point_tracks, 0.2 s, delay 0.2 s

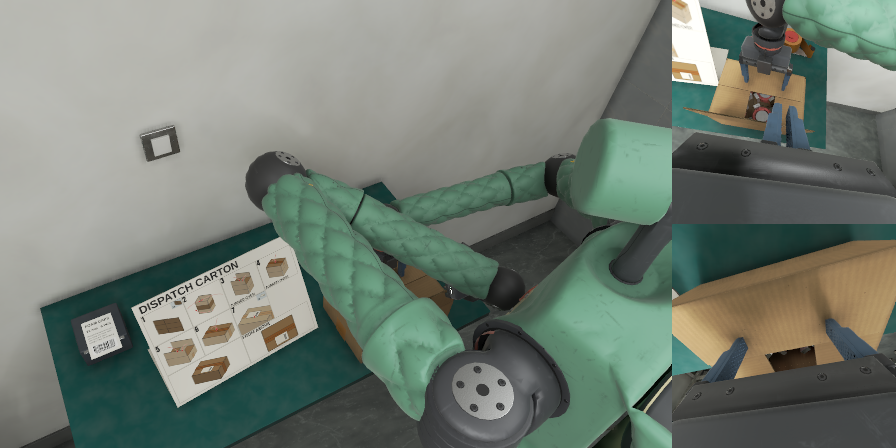R 128 152 1529, 4 77 64, 88 -33 34, 110. L 257 117 1319, -38 -7 92, 88 -33 34, 8. Base. Camera 1375, 5 -65 -75
0: (382.4, 246.1, 1.452)
1: (361.2, 287.2, 1.507)
2: (401.5, 270.0, 1.552)
10: (474.8, 280.7, 1.208)
11: (448.5, 270.4, 1.323)
12: (438.9, 274.7, 1.314)
base: (0.000, 0.000, 0.000)

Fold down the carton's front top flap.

0: (381.9, 247.2, 1.457)
1: (360.8, 288.0, 1.512)
2: (401.0, 270.8, 1.556)
10: (458.2, 320.6, 1.269)
11: (431.9, 303.6, 1.380)
12: (425.2, 306.7, 1.373)
